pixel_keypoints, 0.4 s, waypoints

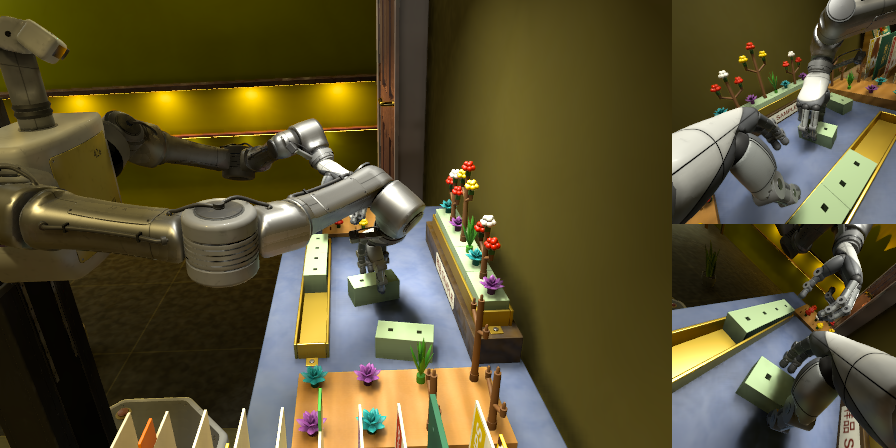R 81 117 1043, 5 90 42, -26 -40 88, 67, tips 12 9 134, 26 93 135, 7 92 135, -11 44 72. L 10 -15 1161, -5 100 1, -91 -4 41, 62, tips 12 -12 134, 25 -89 136, 7 -90 135, -11 -44 71. Base. Camera 586, -5 -91 -42

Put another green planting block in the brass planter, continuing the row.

R535506503542593505531567499t500501500i500499500m500500500r500499500 L505416500487488501520490499t500500500i501500500m500500501r500500500 B499500500
